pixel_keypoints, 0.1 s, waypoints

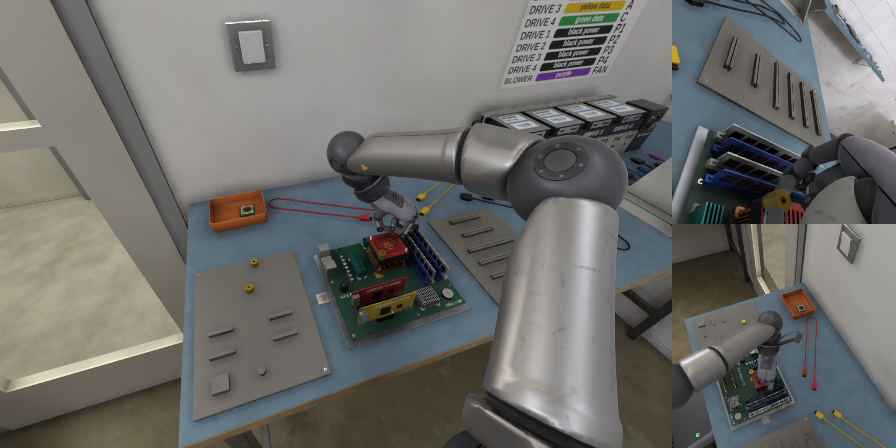R 117 22 600, 0 75 66, 97 15 -17, 4, tips 14 27 90, 17 49 91, 5 38 53, -8 35 48. Base. Head -30 42. Camera 475, 0 -74 -67

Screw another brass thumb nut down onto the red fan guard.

R564440503553510510558518497t501509496i501492496m500500500r499501499 B501501500 E499500
